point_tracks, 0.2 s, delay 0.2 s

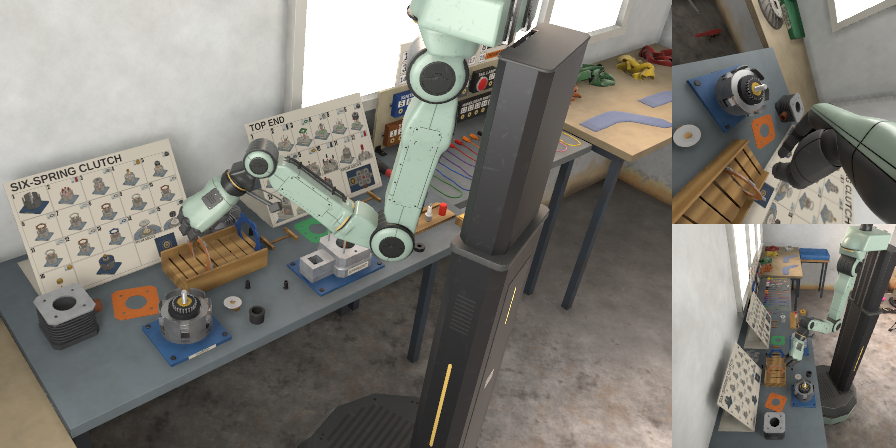R -318 20 1645, -34 39 86, -74 45 -50, 3, tips 19 41 149, 21 72 150, 8 53 90, -14 49 80. Base. Camera 1178, 8 -81 -58
0: (208.5, 210.7, 1.542)
1: (203.1, 229.4, 1.650)
2: (195.0, 233.8, 1.639)
3: (0.019, 0.041, 0.149)
4: (0.021, 0.072, 0.150)
5: (0.008, 0.053, 0.090)
6: (-0.014, 0.049, 0.080)
base: (0.000, 0.000, 0.000)

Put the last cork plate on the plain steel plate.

0: (218.5, 201.2, 1.606)
1: (207.6, 224.9, 1.705)
2: (199.4, 227.0, 1.692)
5: (0.008, 0.053, 0.089)
